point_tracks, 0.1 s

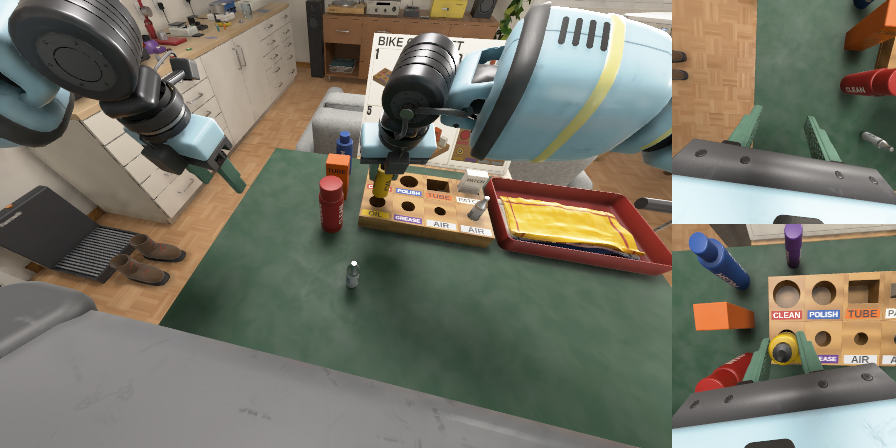R 97 -103 457, 1 28 96, 100 1 -1, 34. L -196 -75 384, 9 40 91, 94 27 -21, 60. Base. Head 12 52. Camera 416, 0 -61 -79
0: (398.1, 133.8, 0.341)
1: (369.4, 172.5, 0.457)
2: (396.0, 172.7, 0.456)
10: (165.8, 122.4, 0.275)
11: (240.0, 184.8, 0.375)
12: (201.4, 174.0, 0.392)
base: (0.000, 0.000, 0.000)
head: (0.211, 0.909)

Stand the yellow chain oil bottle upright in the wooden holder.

0: (396.5, 137.1, 0.347)
1: (369.2, 174.5, 0.462)
2: (394.2, 174.6, 0.462)
